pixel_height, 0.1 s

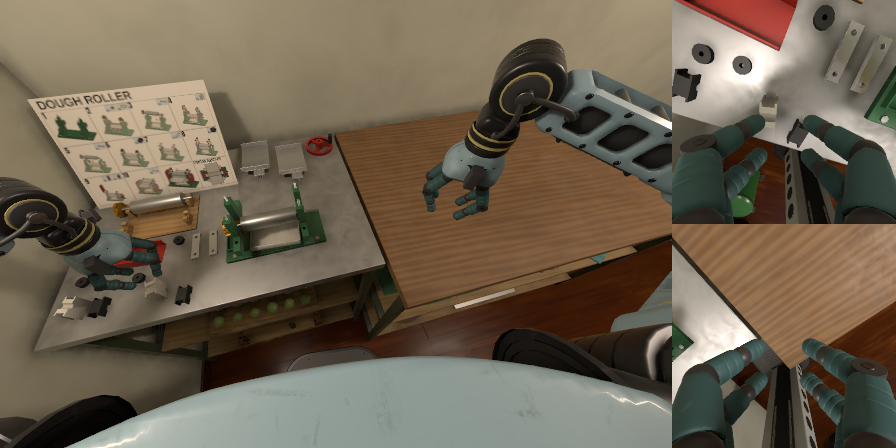R 219 344 281, 0 100 0, 92 0 -38, 32, tips 19 -24 131, 19 24 131, -19 24 131, -19 -25 131. L -414 452 181, 1 100 0, 83 -1 56, 34, tips 19 25 131, 19 -25 131, -19 -25 131, -19 25 131. Base. Head -8 56. Camera 559, 0 83 56, 100 0 0

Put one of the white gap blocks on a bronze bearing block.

R446202215500500500499t500499500i500500500m500501500r500499499 L135280087500511501501t500500500i500500500m500500500r500500500
